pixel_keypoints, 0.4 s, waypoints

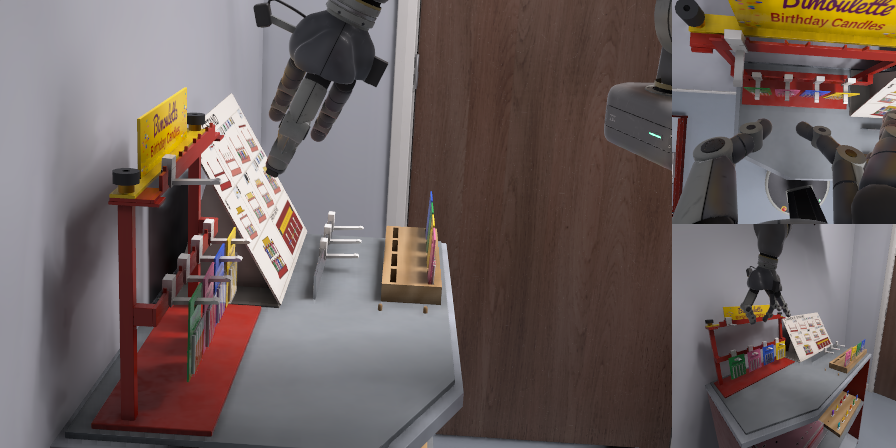R -64 -87 1249, -44 85 29, 7 -29 96, 32, tips 0 -28 176, 30 124 157, 0 27 178, -30 125 157. Base. Camera 564, 4 -96 -27

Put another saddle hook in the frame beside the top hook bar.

R515299616474424614477409612t500500500i500500500m500500500r500500500 B500500500
